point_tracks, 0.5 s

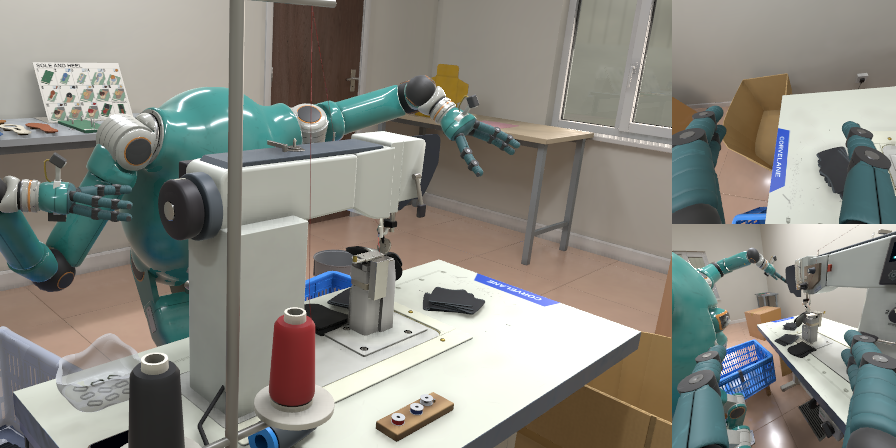R -405 -46 1246, 95 3 31, 29 31 -91, 126, tips 0 -75 146, 12 74 147, -12 74 147. L 356 -148 1464, 68 69 -25, -67 43 -61, 126, tips 0 75 145, 12 -74 147, -12 -74 147. Base. Camera 586, 6 -96 -29
0: (54.5, 196.0, 1.209)
1: (122.9, 188.7, 1.313)
2: (122.4, 210.1, 1.180)
3: (0.000, -0.075, 0.146)
4: (0.012, 0.074, 0.147)
5: (-0.012, 0.074, 0.147)
10: (455.2, 121.9, 1.495)
11: (476.5, 169.1, 1.419)
12: (510.3, 145.4, 1.509)
13: (0.000, 0.075, 0.145)
14: (0.012, -0.074, 0.147)
15: (-0.012, -0.074, 0.147)
base: (0.000, 0.000, 0.000)

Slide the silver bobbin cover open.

0: (72.3, 209.0, 1.186)
1: (137.7, 175.2, 1.260)
2: (144.1, 239.8, 1.203)
3: (0.000, -0.069, 0.146)
4: (0.012, 0.068, 0.147)
5: (-0.012, 0.068, 0.147)
10: (455.1, 121.6, 1.495)
11: (476.4, 168.8, 1.419)
12: (510.2, 145.0, 1.509)
